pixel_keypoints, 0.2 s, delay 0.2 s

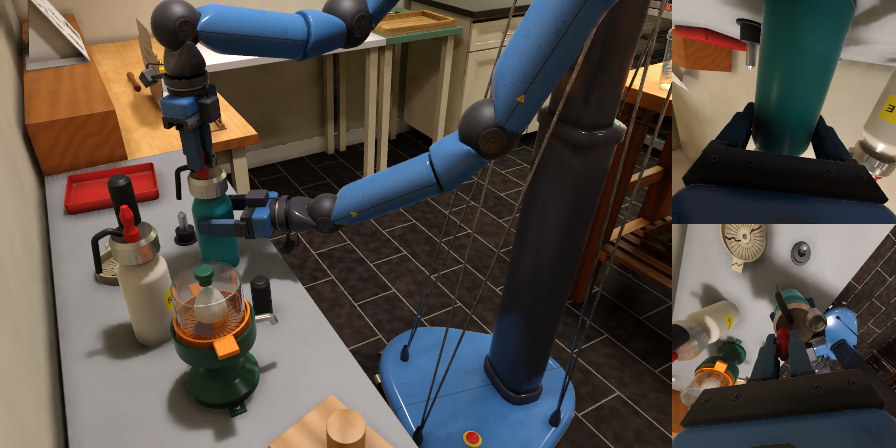R -237 -112 896, 1 83 55, 34 -52 78, 18. L -236 -17 983, -99 1 16, -13 55 -82, 75. Base. Camera 640, -1 -83 -55

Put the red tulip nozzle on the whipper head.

R353306503358407517370404489 L437484500369504504383468496 B500500500
